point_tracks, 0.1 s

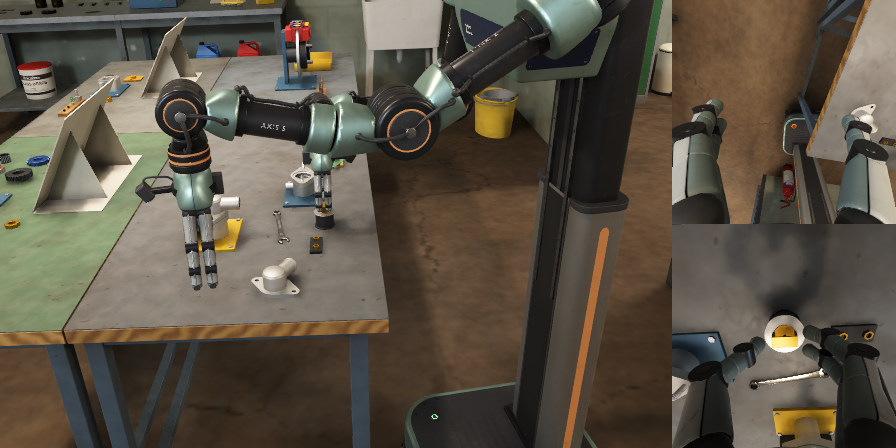R -30 -59 1579, 4 88 47, 0 47 -89, 41, tips 0 -30 145, 12 29 147, -12 29 147. L -204 47 983, 4 89 46, -17 -45 88, 126, tips 0 75 145, 12 -74 147, -12 -74 147. Base. Camera 745, -4 -89 -46
0: (320.7, 154.8, 1.523)
1: (323.3, 194.3, 1.606)
2: (323.0, 204.9, 1.552)
3: (0.000, -0.030, 0.145)
4: (0.012, 0.029, 0.147)
5: (-0.012, 0.029, 0.147)
10: (193.0, 182.5, 0.928)
11: (204.8, 231.5, 1.047)
12: (203.2, 277.6, 0.919)
13: (0.000, 0.075, 0.145)
14: (0.012, -0.074, 0.147)
15: (-0.012, -0.074, 0.147)
base: (0.000, 0.000, 0.000)

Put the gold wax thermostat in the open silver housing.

0: (321.2, 157.6, 1.527)
1: (323.6, 196.9, 1.610)
2: (323.4, 207.6, 1.555)
4: (0.012, 0.029, 0.146)
5: (-0.012, 0.029, 0.146)
10: (193.2, 182.4, 0.928)
11: (204.9, 231.3, 1.047)
12: (203.4, 277.4, 0.919)
